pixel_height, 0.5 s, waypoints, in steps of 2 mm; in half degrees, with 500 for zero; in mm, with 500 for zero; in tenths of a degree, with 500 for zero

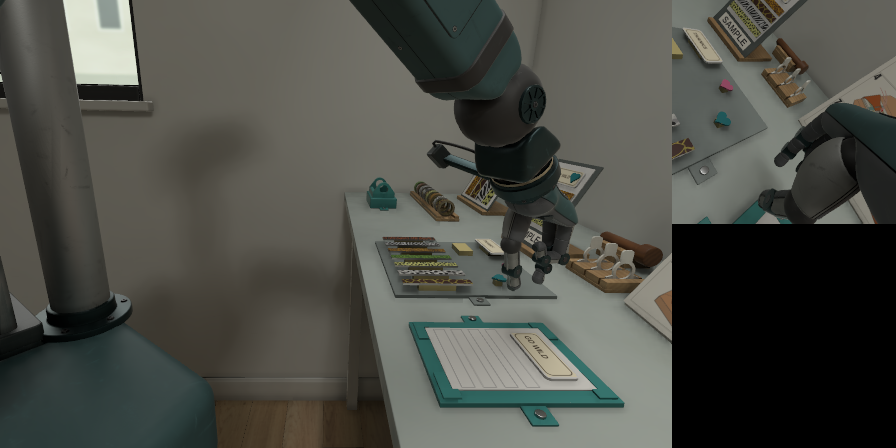R 245 192 440, -1 100 8, 92 -2 39, 17, tips 14 24 123, 17 69 127, 6 43 74. Base. Camera 1107, 1 28 96, 100 -2 0

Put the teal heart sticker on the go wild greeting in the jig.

R509259451482458488499t501502501i498500499m500500500 B500500500
